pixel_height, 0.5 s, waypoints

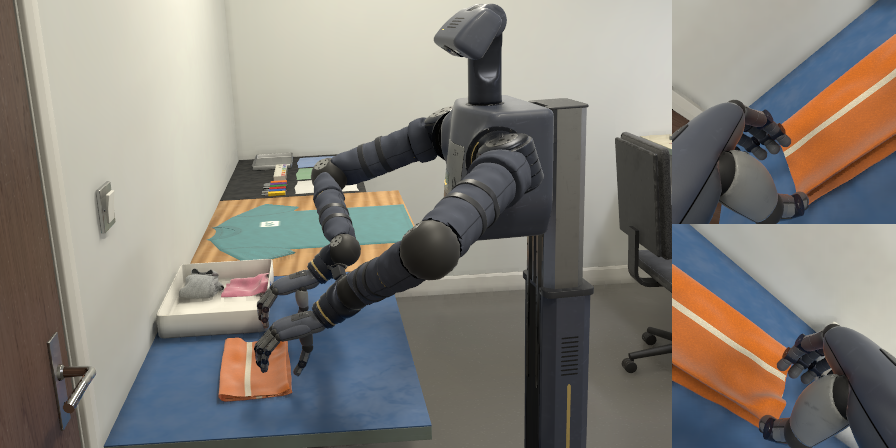R -164 692 1717, -29 96 -3, -95 -29 -11, 49, tips 15 15 124, 21 79 126, 4 79 126, -12 79 122, -28 82 109. L -147 692 1498, -28 96 0, 96 28 -1, 50, tips 14 -14 125, 21 -79 125, 4 -79 125, -12 -79 121, -28 -81 109. Base. Camera 748, -1 26 97, 100 6 0

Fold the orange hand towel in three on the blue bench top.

R280312083501500491501t500499500i500500500m500500500r500500500l500500500 L282352083499500491501t500501500i500500500m500499500r500500500l500500500 B500500500
